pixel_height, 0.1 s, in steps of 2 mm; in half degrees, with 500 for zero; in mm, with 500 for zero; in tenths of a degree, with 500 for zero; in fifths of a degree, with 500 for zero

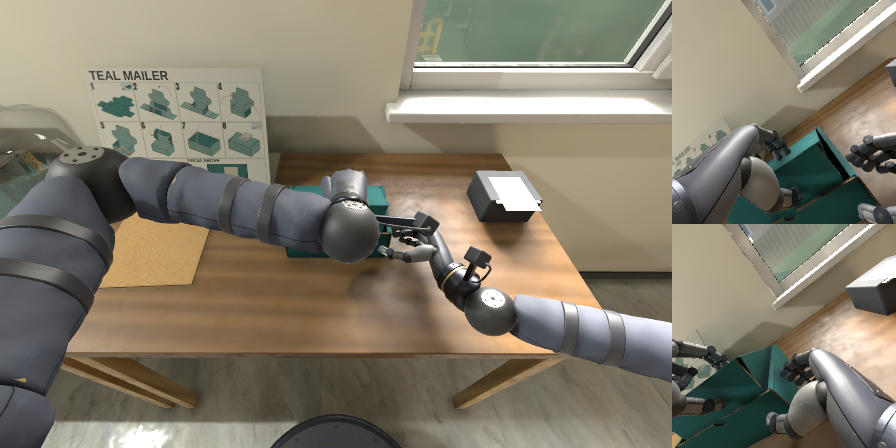R 112 461 366, -87 27 42, 43 0 90, 54, tips 15 12 124, 21 81 125, 4 82 125, -12 82 122, -27 83 110. L 32 395 390, 1 91 41, -1 41 -91, 46, tips 15 -14 125, 24 -75 126, 6 -75 125, -10 -41 60, -21 -40 54. Base. Head 0 49. Camera 1303, 0 75 66, 100 0 0

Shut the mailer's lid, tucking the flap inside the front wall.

R389237421500500500499t500500500i500500500r500500500l500499500 L352208454490500500504t501503500i500497500m500498500r501500500l501500500 B500500500
